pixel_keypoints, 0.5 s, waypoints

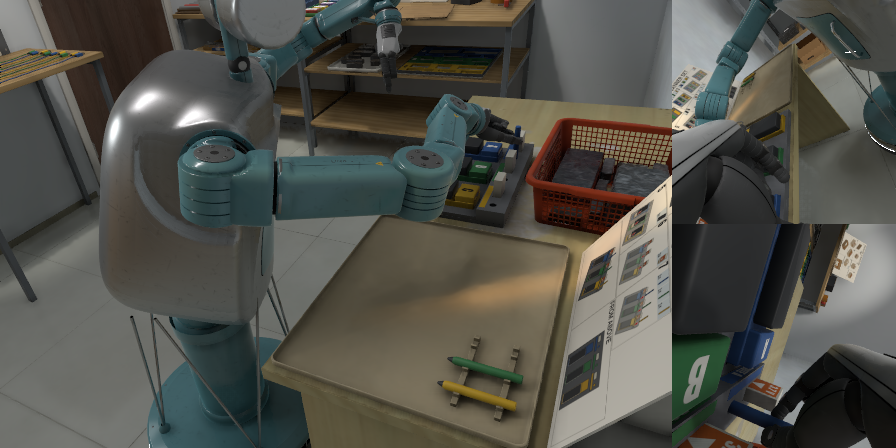R 396 -191 1134, 92 34 20, 3 -57 82, 0, tips 15 36 124, 16 58 125, 7 45 63. L 129 -354 1283, 10 84 54, -2 -54 84, 29, tips 15 -16 124, 15 -77 126, 6 -43 74. Base. Camera 1317, -9 -84 -54

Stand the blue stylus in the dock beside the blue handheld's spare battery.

R630341500678376498675368503t500497500i500503501m500500500 L548215500549283502551294497t500500500i500501500m500500499 B500500500
